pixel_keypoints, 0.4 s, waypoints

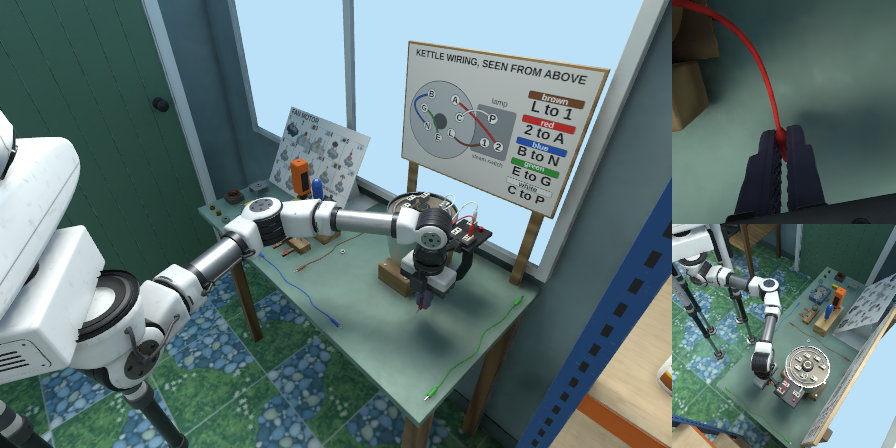R 206 182 850, 7 77 63, 71 41 -57, 6. Base. Camera 726, -5 -80 -60

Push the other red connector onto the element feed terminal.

R588481363587517408596521415
